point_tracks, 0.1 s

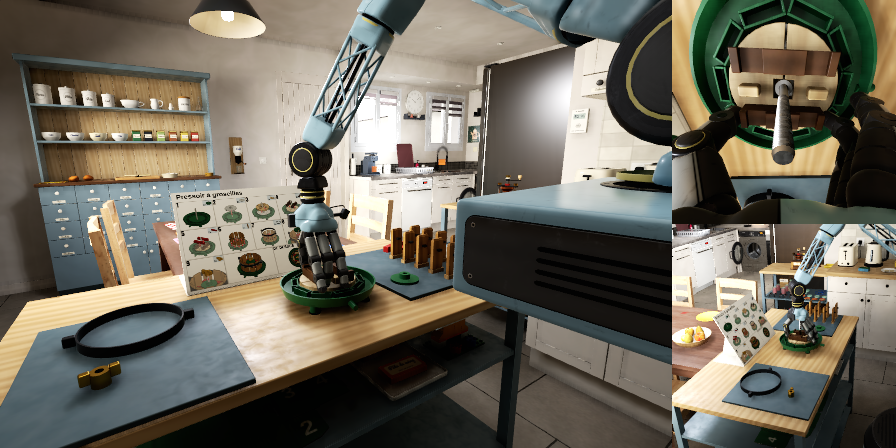R -52 118 862, 3 98 20, 46 16 -87, 102, tips 0 -66 176, 30 94 176, 0 60 178, -30 103 173. Camera 360, -2 -98 -19
0: (312.7, 223.3, 0.838)
1: (305.4, 263.3, 0.915)
2: (325.1, 276.9, 0.808)
3: (0.000, -0.066, 0.176)
4: (0.030, 0.094, 0.176)
5: (0.000, 0.060, 0.178)
6: (-0.030, 0.103, 0.173)

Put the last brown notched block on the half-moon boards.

0: (312.8, 223.7, 0.838)
1: (306.4, 264.2, 0.909)
2: (323.8, 276.4, 0.815)
3: (0.000, -0.047, 0.176)
5: (0.000, 0.031, 0.175)
6: (-0.030, 0.105, 0.172)
